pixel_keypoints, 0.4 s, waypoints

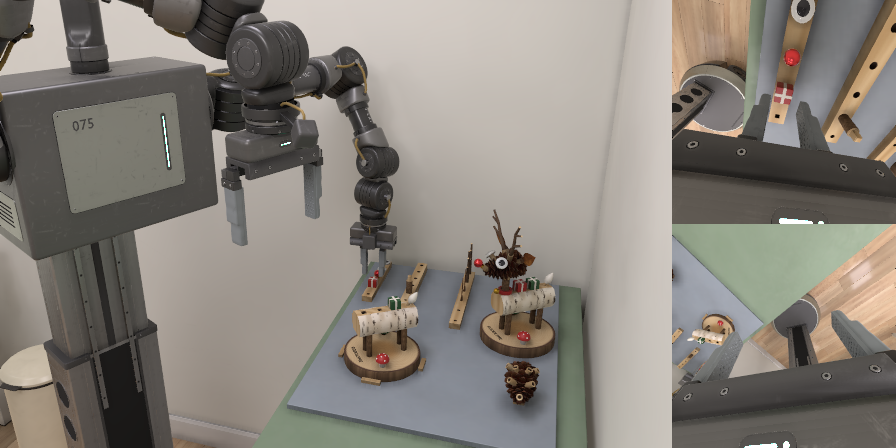R -75 -4 818, 2 92 38, -71 28 -64, 110. L 96 118 1636, 2 93 38, 95 11 -31, 33. Base. Camera 1662, -2 -92 -38

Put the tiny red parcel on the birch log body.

R437358499 L536519509546584509526580509 B500500500
